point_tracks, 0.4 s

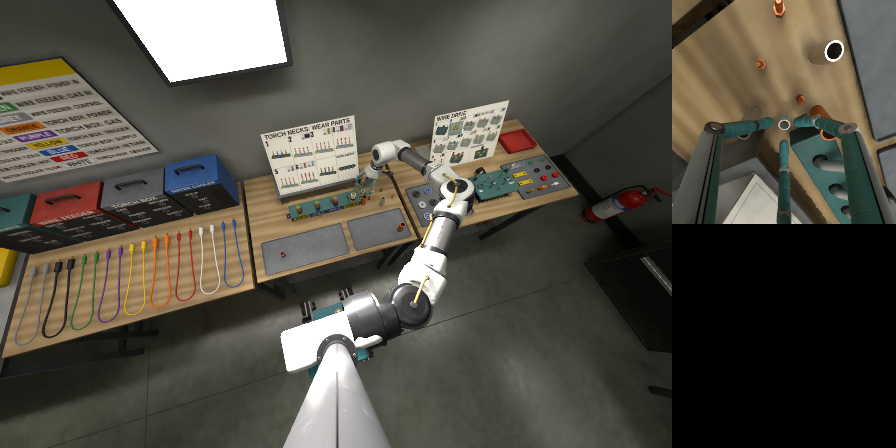R 154 -193 1202, -14 36 92, -67 65 -36, 35, tips 0 -23 199, 20 12 199, -21 12 199. Base. Camera 1081, 0 -40 -92
0: (370.1, 174.6, 1.092)
1: (366.8, 184.1, 1.212)
2: (360.4, 190.1, 1.192)
3: (0.000, -0.023, 0.199)
4: (0.020, 0.012, 0.199)
5: (-0.021, 0.012, 0.199)
base: (0.000, 0.000, 0.000)

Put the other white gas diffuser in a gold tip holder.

0: (369.5, 175.6, 1.097)
1: (366.3, 184.9, 1.218)
2: (360.0, 190.9, 1.198)
3: (0.000, -0.024, 0.199)
4: (0.021, 0.012, 0.199)
